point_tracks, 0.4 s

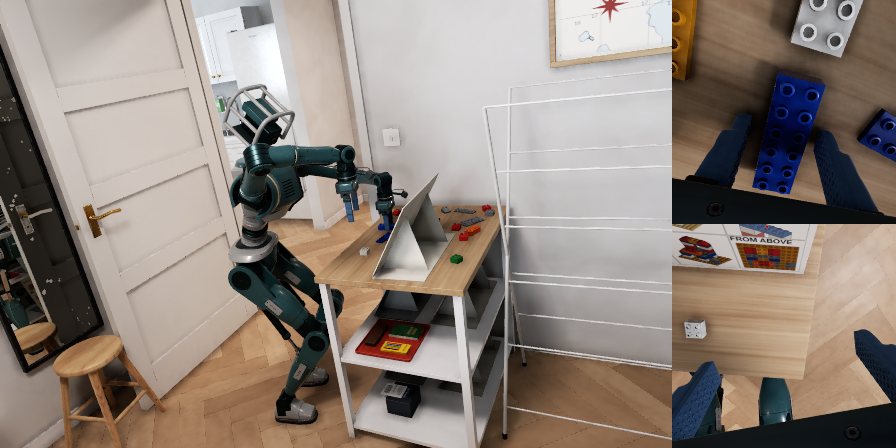R 61 -40 1712, 17 93 33, -18 35 -92, 110. L 234 5 2169, 17 93 33, -33 37 -87, 53. Base. Camera 1531, -17 -93 -33
0: (346.9, 178.5, 1.673)
1: (355.1, 205.6, 1.772)
2: (349.6, 218.1, 1.653)
10: (384.6, 198.5, 2.129)
11: (386.2, 227.3, 2.138)
12: (390.1, 221.2, 2.200)
base: (0.000, 0.000, 0.000)

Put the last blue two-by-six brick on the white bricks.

10: (384.7, 198.3, 2.130)
11: (387.4, 225.4, 2.156)
12: (389.0, 222.9, 2.182)
